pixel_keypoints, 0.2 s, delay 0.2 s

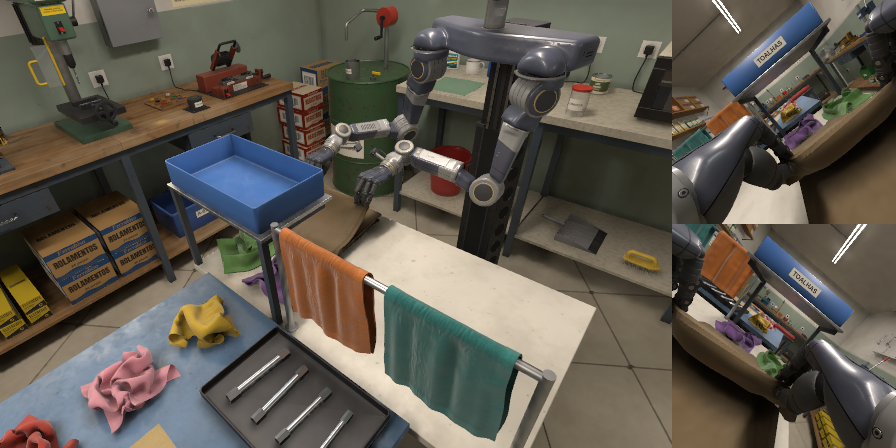R -76 -147 1439, -27 96 9, -46 -5 -89, 3, tips 15 33 124, 21 51 126, 3 52 128, -13 47 122, -28 49 110. L 76 -78 1331, -38 91 18, 63 12 77, 3, tips 18 -32 125, 21 -50 126, 8 -50 126, -13 -47 122, -28 -49 110. Base. Camera 845, -5 -81 -58

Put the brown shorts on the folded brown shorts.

R493397526485444522484443529t505540479i497475487m503484490r500499500l500501500 L541421527528470523526469529t503459478i498524488m496512493r500500500l500500500 B500500500
